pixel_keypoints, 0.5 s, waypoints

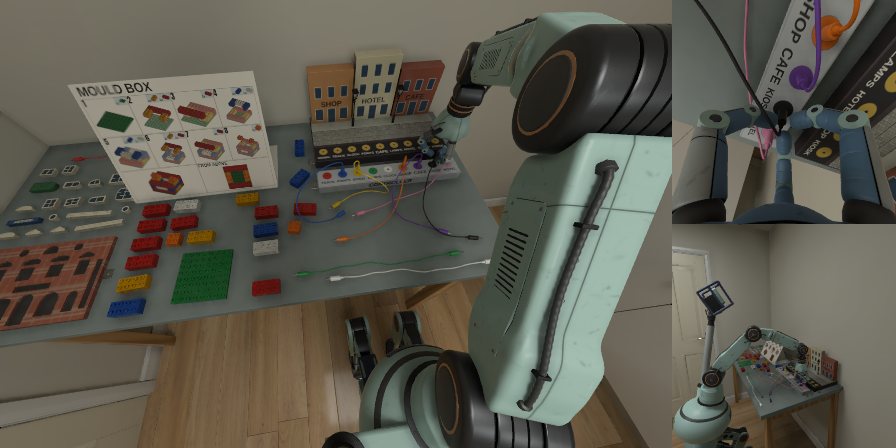R 304 -205 684, 0 51 86, -7 -86 50, 16, tips 0 -17 133, 14 8 132, -14 8 132. Base. Camera 552, 0 -50 -87

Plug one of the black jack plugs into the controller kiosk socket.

R614348507599404512596397500t500508499i493496500m507496500 B500500500
